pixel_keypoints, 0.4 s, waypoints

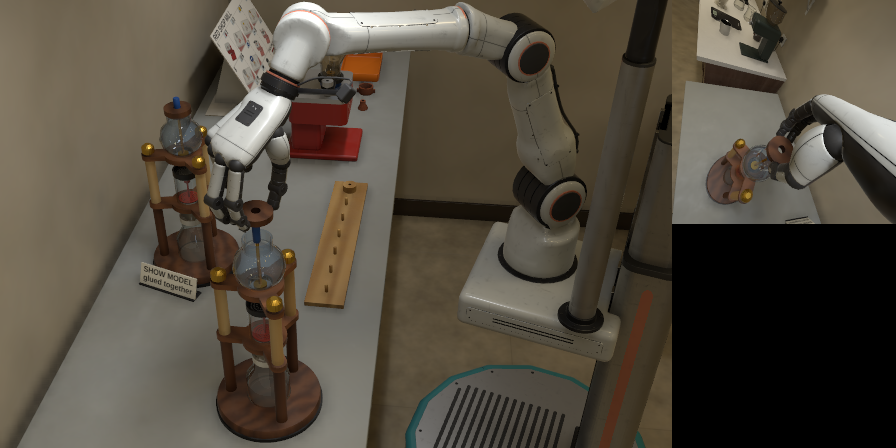R -132 -25 1359, 0 81 59, -73 41 -55, 50, tips 22 31 176, 34 102 178, 8 103 177, -14 61 79, -31 60 72. Base. Camera 1244, -1 -81 -59

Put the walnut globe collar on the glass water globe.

R411380507431467500406487506t501512498i499493499m500494498r500500500l501500500 B500500500
